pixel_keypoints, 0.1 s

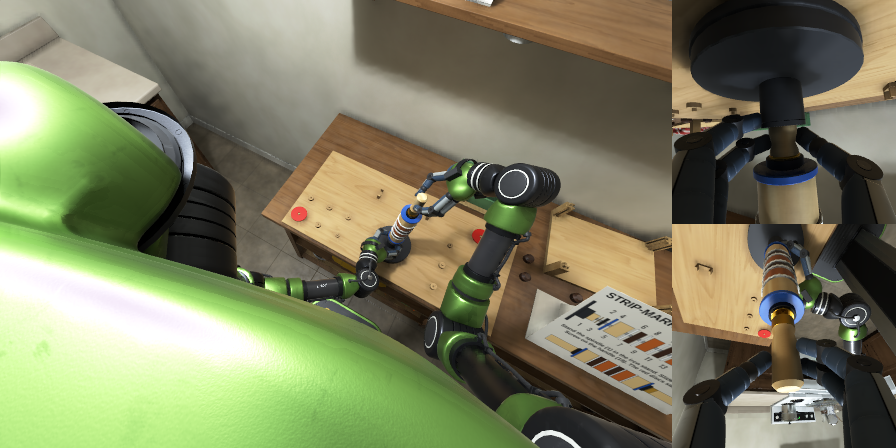R 220 -60 643, -53 32 78, -5 91 -41, 24, tips 0 -20 144, 12 20 146, -12 21 146. L 211 56 903, 72 -28 63, -49 -85 19, 25, tips 0 19 144, 12 -28 146, -12 -17 146. Base. Camera 931, 0 -40 -91

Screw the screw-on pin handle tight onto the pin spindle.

R628439490584458493583471504t500505498i500495498m500496499 L536538500554515498559526502t500476490i500522493m500527486 B500500500
